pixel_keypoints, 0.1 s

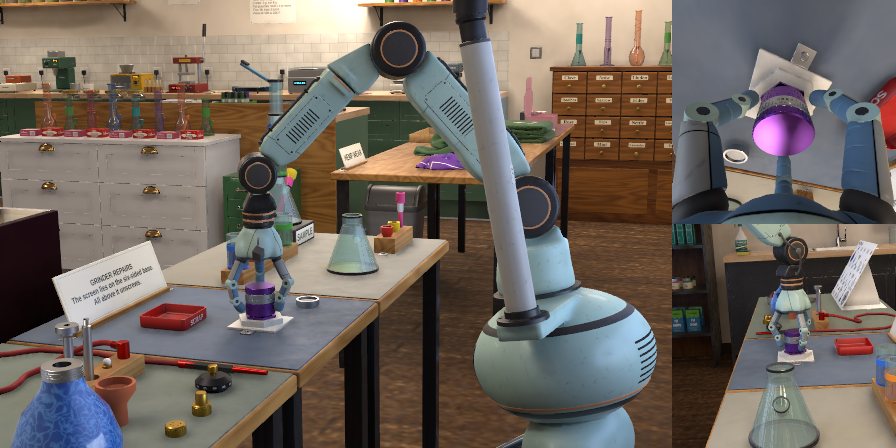R -147 151 1883, 1 98 19, -90 -7 43, 65, tips 0 -40 147, 35 20 147, -35 20 147. Base. Camera 539, -1 -98 -18

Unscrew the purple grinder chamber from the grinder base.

R422524500435620495413609504t500505500i491495500m505498500 B500500500
